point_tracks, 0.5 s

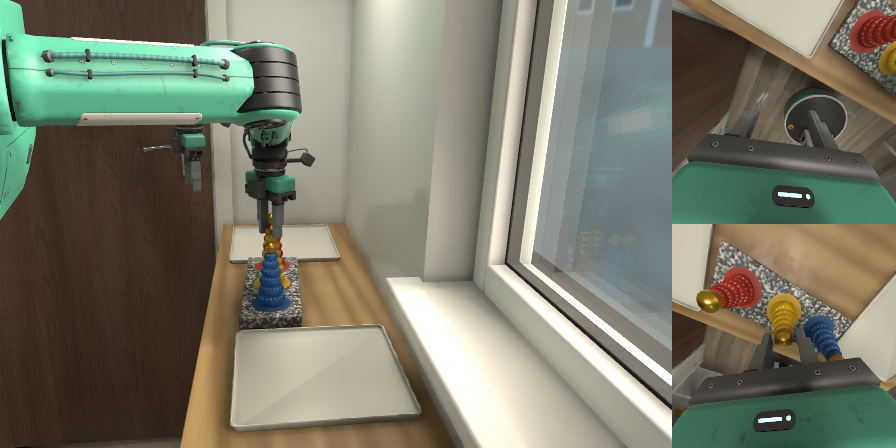R -139 12 1165, -3 95 30, 71 23 -67, 35. L -345 -100 1330, -2 95 31, 42 29 -86, 70. Base. Camera 516, 2 -95 -30
0: (268.9, 173.3, 1.128)
1: (261.4, 225.8, 1.183)
2: (277.7, 232.1, 1.146)
10: (189.1, 131.7, 1.294)
11: (195.7, 185.7, 1.292)
12: (188.4, 177.5, 1.369)
base: (0.000, 0.000, 0.000)

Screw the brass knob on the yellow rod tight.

0: (269.0, 173.4, 1.129)
1: (256.9, 230.3, 1.154)
2: (281.9, 227.7, 1.176)
10: (189.1, 131.7, 1.294)
11: (195.7, 185.8, 1.292)
12: (188.3, 177.5, 1.369)
